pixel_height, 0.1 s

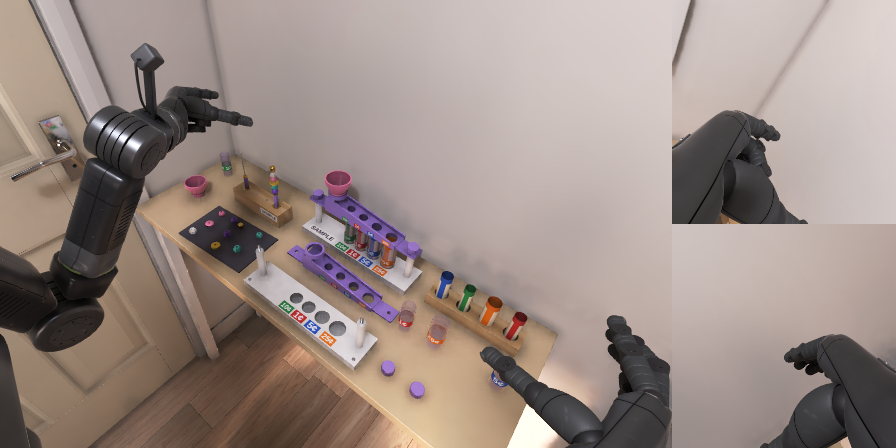R 212 322 183, -4 29 96, 96 -24 11, 96, tips 15 -12 123, 21 106 124, 4 106 125, -13 107 122, -28 104 102. L -182 305 620, 71 35 61, 64 3 -77, 72, tips 15 12 123, 15 -105 124, 6 -43 74, -10 -40 66, -22 -39 60. Base. Camera 659, 1 68 73, 100 -2 0

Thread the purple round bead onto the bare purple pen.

R555344337500500500500 L227108352499500501499t500500500i500500500m500500500r500500500l500500500 B500500500
